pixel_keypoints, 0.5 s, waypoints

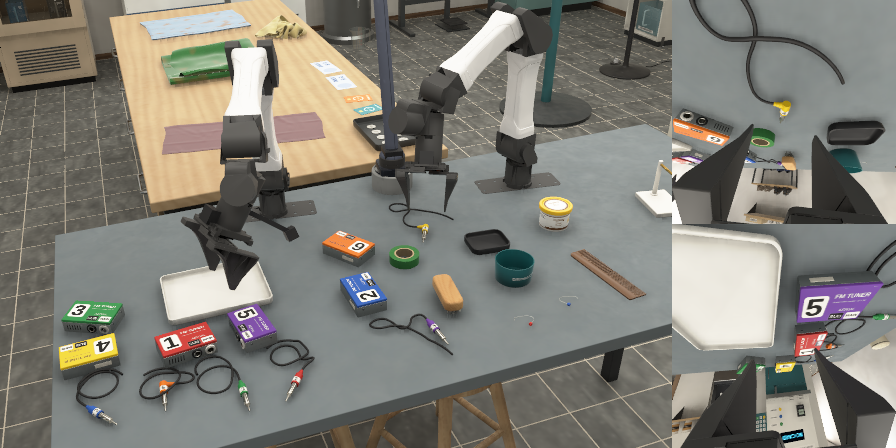R -203 92 1304, -44 89 14, 58 40 -71, 75. L 197 -39 1554, -5 100 3, 98 6 -19, 75. Camera 831, -4 -86 -51

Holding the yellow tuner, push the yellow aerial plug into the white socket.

R337528427299592440306634432
